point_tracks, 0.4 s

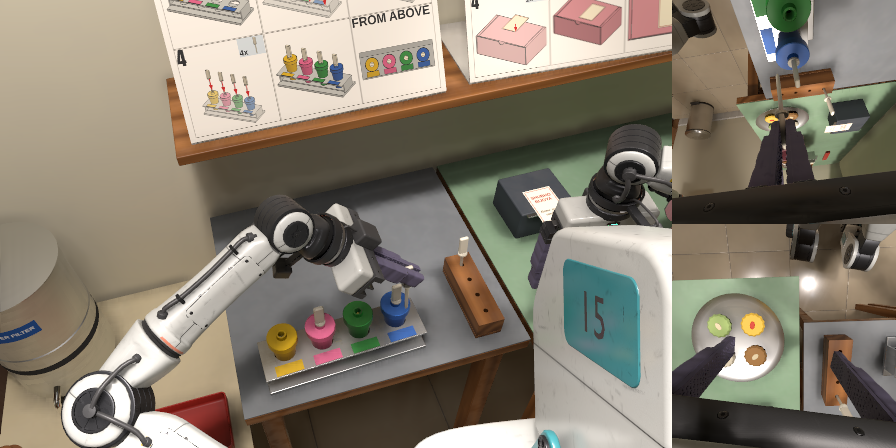R 390 82 919, 4 66 75, -100 10 -3, 128. L 118 79 882, 71 31 63, -27 -72 64, 6. Base. Camera 932, -5 -66 -75
0: (598.6, 225.0, 0.828)
1: (620.9, 269.1, 0.920)
2: (530.8, 278.1, 0.917)
10: (357.9, 252.8, 0.806)
11: (407.9, 267.4, 0.890)
12: (413.8, 280.4, 0.873)
base: (0.000, 0.000, 0.000)

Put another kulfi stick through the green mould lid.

0: (598.4, 225.0, 0.828)
1: (620.8, 269.0, 0.920)
2: (530.7, 278.1, 0.917)
10: (308.4, 252.3, 0.810)
11: (362.2, 268.3, 0.895)
12: (366.3, 278.0, 0.882)
